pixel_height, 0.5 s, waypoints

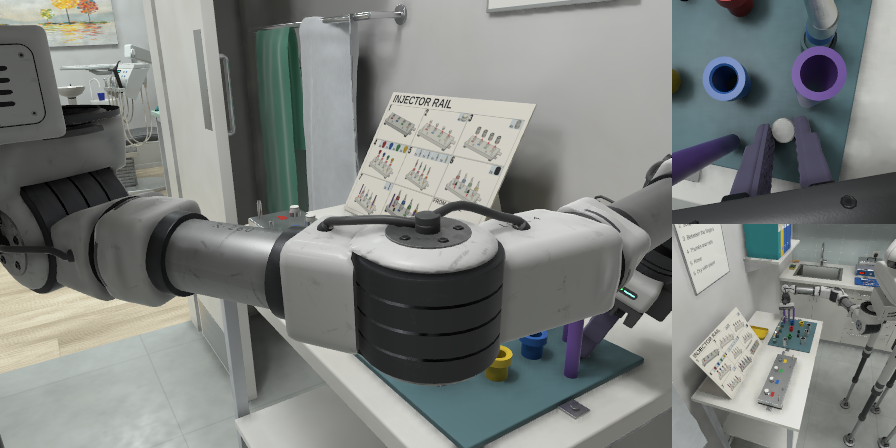R 285 349 559, -32 91 25, 62 0 79, 19. Base. Camera 370, -1 32 95, 100 5 0

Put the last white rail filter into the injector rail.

R598326035500500500495 B500500500
